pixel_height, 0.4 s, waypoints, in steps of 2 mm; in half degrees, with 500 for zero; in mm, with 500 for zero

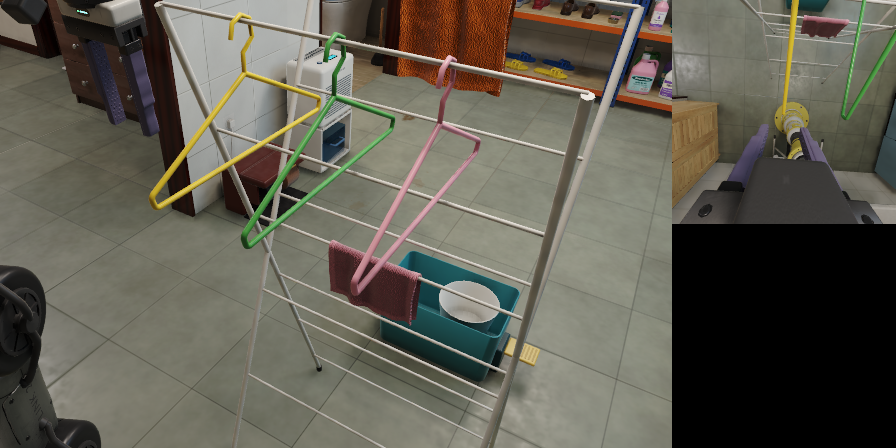R -230 274 583, 5 100 7, 85 0 -52, 45. Camera 1498, 2 58 81, 100 -3 0

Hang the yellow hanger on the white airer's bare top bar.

done
